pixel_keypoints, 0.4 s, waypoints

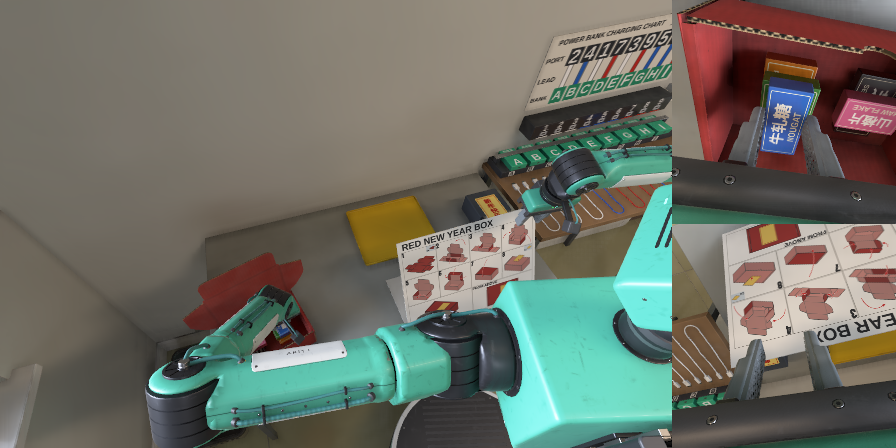R 478 -12 908, 2 44 90, -98 17 -6, 37. L -161 285 1063, -6 46 88, -86 42 -28, 35. Base. Camera 1872, -5 -62 -78

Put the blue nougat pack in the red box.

R715454499 L442633508434656506454639509
